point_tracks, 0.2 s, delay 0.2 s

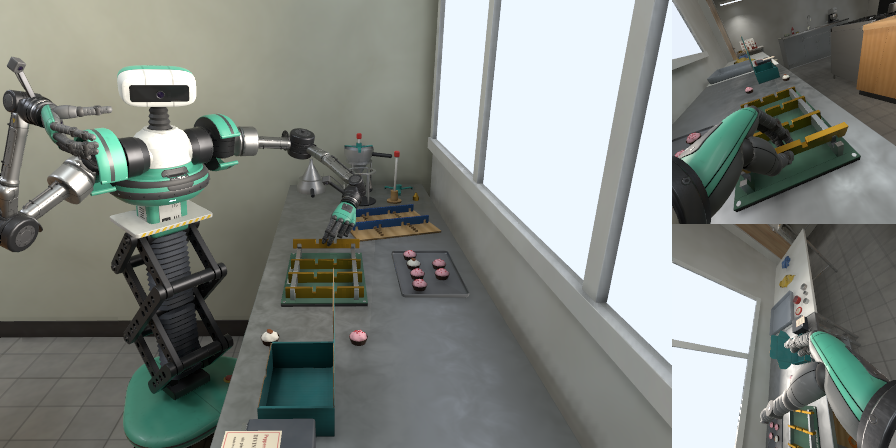R -501 -211 1056, 100 1 8, 6 69 -72, 96, tips 15 -12 123, 21 106 124, 4 106 125, -13 107 122, -28 104 102. L -28 52 1579, -43 90 9, 1 -9 100, 5, tips 14 -37 124, 23 -58 125, 6 -57 125, -10 -43 56, -22 -42 51. Base. Camera 660, 0 -94 -35
0: (38.4, 121.9, 1.046)
1: (105.3, 108.9, 1.098)
2: (89.5, 138.8, 1.014)
3: (0.015, -0.012, 0.123)
4: (0.021, 0.106, 0.124)
5: (0.004, 0.106, 0.125)
6: (-0.013, 0.107, 0.122)
7: (-0.028, 0.104, 0.102)
10: (342.7, 205.3, 1.568)
11: (326.4, 239.0, 1.591)
12: (326.2, 240.0, 1.566)
13: (0.014, -0.037, 0.124)
14: (0.023, -0.058, 0.125)
15: (0.006, -0.057, 0.125)
16: (-0.010, -0.043, 0.056)
17: (-0.022, -0.042, 0.051)
base: (0.000, 0.000, 0.000)

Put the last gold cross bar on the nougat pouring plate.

0: (38.3, 121.8, 1.046)
1: (105.3, 108.8, 1.098)
2: (89.5, 138.7, 1.014)
10: (342.5, 208.1, 1.570)
11: (326.3, 241.9, 1.591)
12: (326.1, 242.7, 1.571)
13: (0.016, -0.052, 0.119)
14: (0.022, -0.051, 0.123)
15: (0.005, -0.049, 0.121)
16: (-0.010, -0.044, 0.056)
17: (-0.021, -0.042, 0.051)
